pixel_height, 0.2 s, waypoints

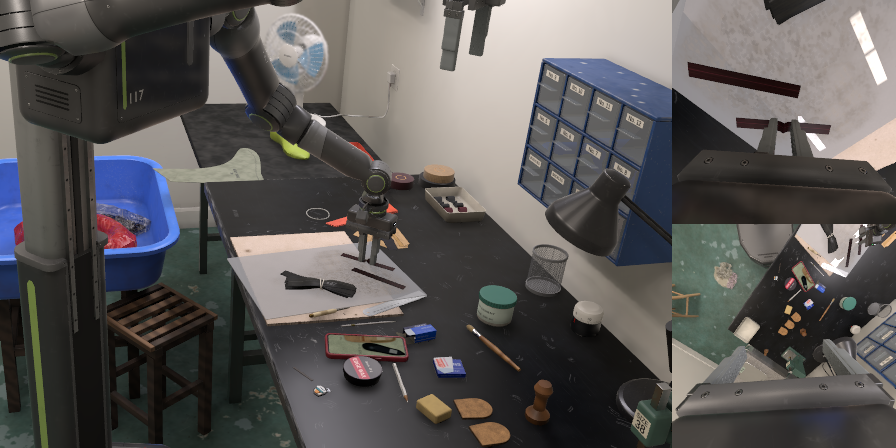R 209 271 1162, 0 100 0, 47 0 88, 110. L 154 906 1705, 0 100 0, -90 0 43, 18. Camera 928, 4 43 90, 100 -9 0

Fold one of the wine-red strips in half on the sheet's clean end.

R463053657 L366258017500500500491
